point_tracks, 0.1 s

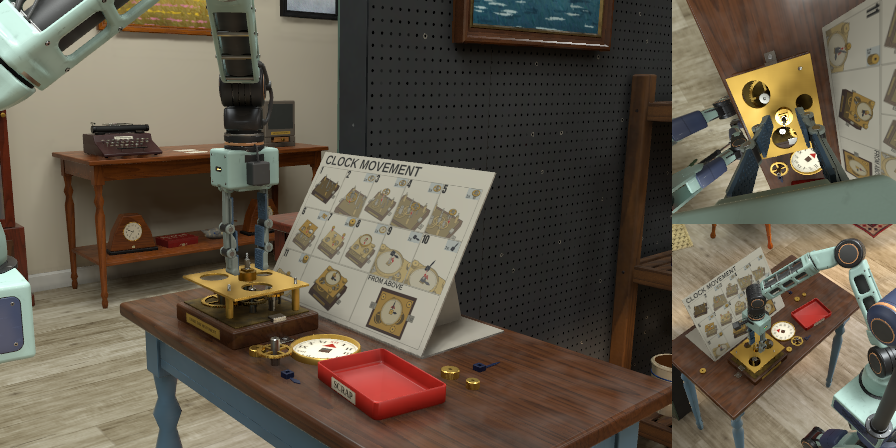R -147 57 1177, 0 98 20, 79 -12 61, 42. Base. Camera 395, 1 -98 -19
0: (244.3, 185.7, 1.153)
1: (229.4, 260.7, 1.159)
2: (262.0, 254.9, 1.196)
base: (0.000, 0.000, 0.000)

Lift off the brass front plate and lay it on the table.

0: (244.4, 191.7, 1.155)
1: (229.6, 266.5, 1.161)
2: (262.2, 260.5, 1.198)
